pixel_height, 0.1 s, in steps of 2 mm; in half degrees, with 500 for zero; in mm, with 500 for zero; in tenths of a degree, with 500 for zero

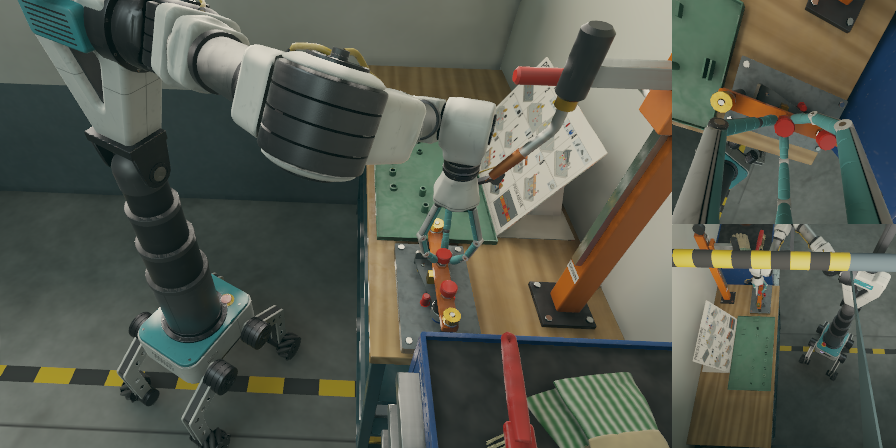R 229 677 564, 5 100 -6, -17 -5 -98, 24, tips 0 -17 198, 15 9 199, -18 11 200. Base. Camera 1583, 1 72 69, 100 -2 0

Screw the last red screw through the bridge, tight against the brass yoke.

R444254453500496500485t500513495i480490492m521489492 B500500500
